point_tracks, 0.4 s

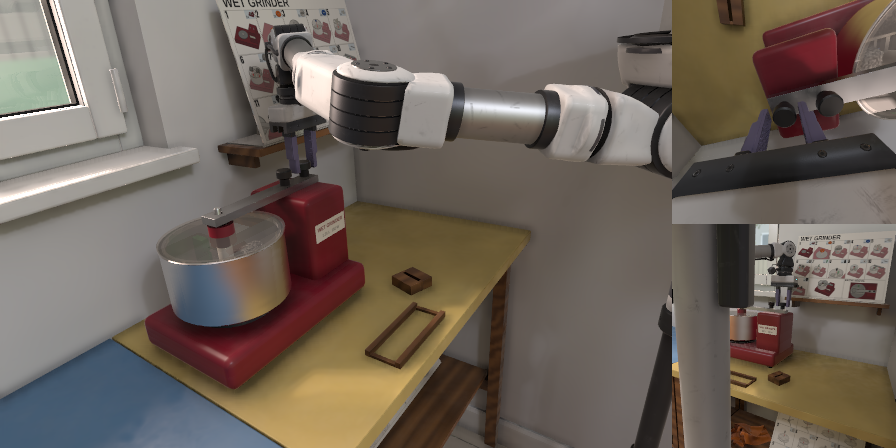R -65 -120 900, 8 92 39, -63 35 -69, 39. Base. Camera 498, -8 -92 -38
0: (295.6, 101.7, 0.854)
1: (312.2, 159.4, 0.920)
2: (292.2, 166.8, 0.879)
base: (0.000, 0.000, 0.000)

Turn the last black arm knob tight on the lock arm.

0: (295.7, 101.3, 0.854)
1: (300.1, 159.5, 0.926)
2: (304.8, 166.3, 0.873)
